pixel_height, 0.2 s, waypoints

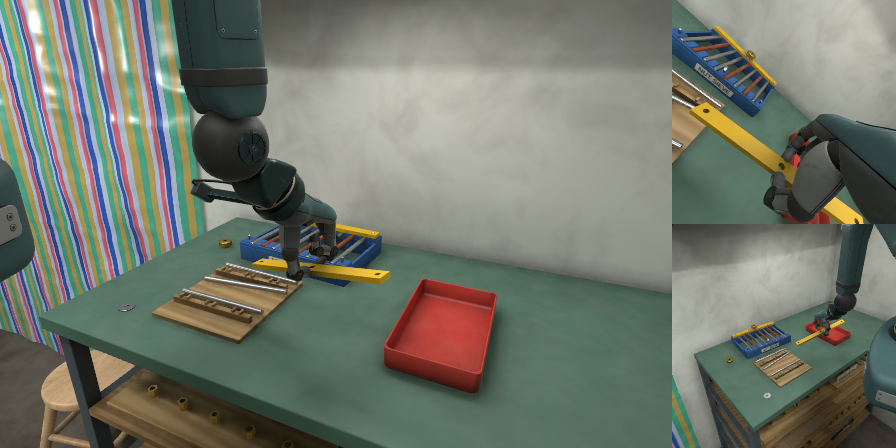R -28 273 519, 10 100 0, 62 -6 78, 9, tips 18 29 108, 18 61 109, 6 45 63. Base. Camera 393, 0 36 93, 100 0 0

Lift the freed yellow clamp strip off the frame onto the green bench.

R327327076496507497491t501520489i503481488m500499501 B500500500
